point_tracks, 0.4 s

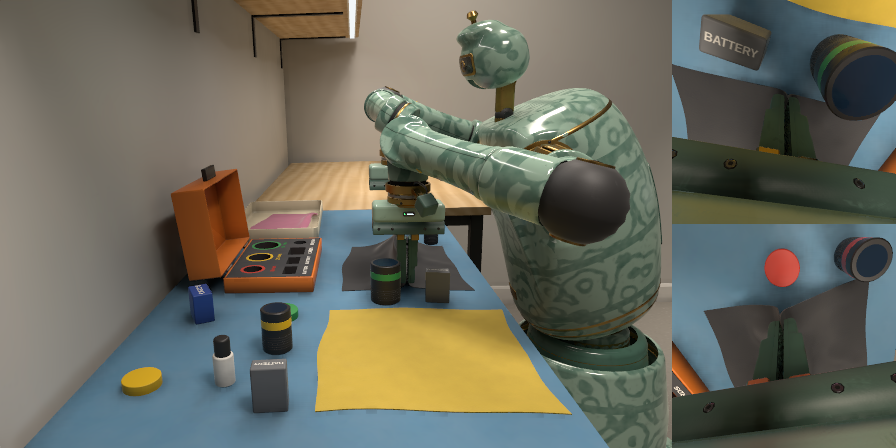R 124 -1 1023, 2 97 24, 100 -1 -5, 3. L 115 83 819, 2 97 24, -100 1 5, 3. Base. Camera 1087, -3 -97 -24
0: (396.2, 163.7, 0.994)
1: (390.3, 222.5, 1.023)
2: (401.4, 222.4, 1.022)
10: (406.6, 201.4, 0.790)
11: (398.7, 273.6, 0.819)
12: (412.6, 273.5, 0.818)
base: (0.000, 0.000, 0.000)

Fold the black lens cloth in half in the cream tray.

0: (396.2, 158.5, 0.992)
1: (391.0, 217.6, 1.021)
2: (400.8, 217.5, 1.020)
10: (407.0, 181.8, 0.780)
11: (399.8, 255.7, 0.808)
12: (412.3, 255.6, 0.807)
